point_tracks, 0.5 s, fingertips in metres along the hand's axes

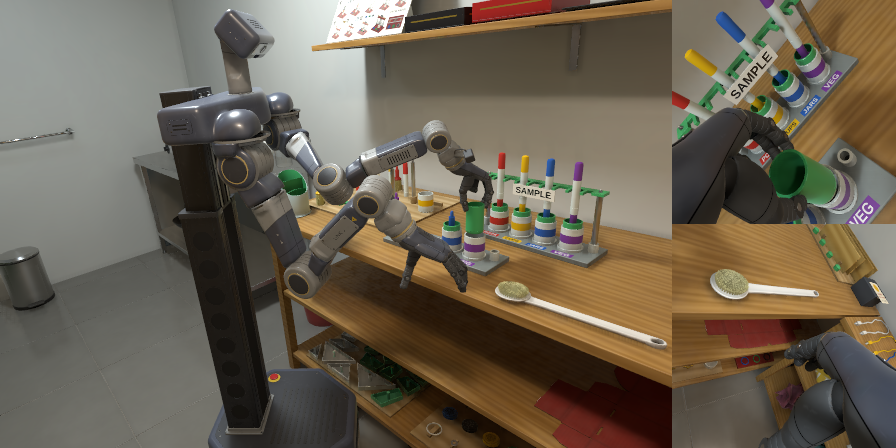R 206 126 937, 9 93 36, 99 -5 -11, 96, tips 15 -12 123, 21 106 124, 4 106 125, -13 107 122, -28 104 102. L 391 -54 1228, 9 93 36, -93 21 -29, 43, tips 15 -17 124, 24 -75 125, 7 -74 125, -10 -43 56, -22 -41 51. Base. Camera 602, -9 -93 -36
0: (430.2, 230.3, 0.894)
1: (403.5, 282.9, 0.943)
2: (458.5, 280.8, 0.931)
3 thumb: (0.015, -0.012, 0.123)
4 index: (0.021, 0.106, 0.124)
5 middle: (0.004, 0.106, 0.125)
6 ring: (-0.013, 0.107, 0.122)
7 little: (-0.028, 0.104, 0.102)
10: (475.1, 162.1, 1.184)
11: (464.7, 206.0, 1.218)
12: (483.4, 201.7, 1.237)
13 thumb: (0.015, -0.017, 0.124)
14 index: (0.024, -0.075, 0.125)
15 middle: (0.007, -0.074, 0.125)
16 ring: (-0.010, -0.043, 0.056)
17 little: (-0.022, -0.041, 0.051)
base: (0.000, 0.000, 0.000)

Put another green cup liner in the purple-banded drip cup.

0: (430.1, 230.2, 0.894)
1: (403.5, 282.9, 0.944)
2: (458.5, 280.8, 0.931)
10: (475.3, 172.8, 1.195)
11: (467.2, 215.3, 1.233)
12: (481.3, 211.7, 1.247)
13 thumb: (0.017, -0.035, 0.121)
14 index: (0.023, -0.064, 0.124)
15 middle: (0.006, -0.065, 0.123)
17 little: (-0.021, -0.041, 0.052)
